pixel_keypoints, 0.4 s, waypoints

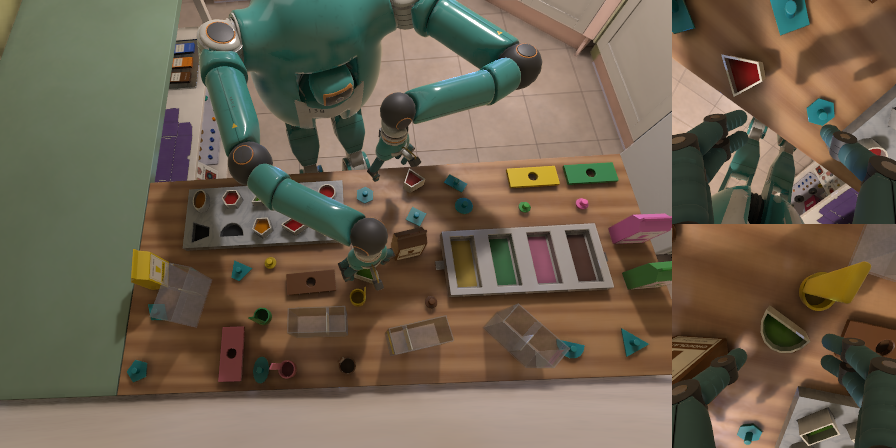R 76 107 933, 5 35 93, -94 33 -7, 73, tips 0 -46 146, 12 44 147, -12 45 147. L 139 -150 986, 6 35 94, -77 61 -18, 71, tips 0 45 145, 12 -43 146, -12 -43 147. Base. Camera 1841, -6 -35 -93

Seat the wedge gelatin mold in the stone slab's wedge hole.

R530542500547552500511573500t500499500i500500500m500501500 L579381518563437514584399519t500500500i500500500m500499500 B500500500
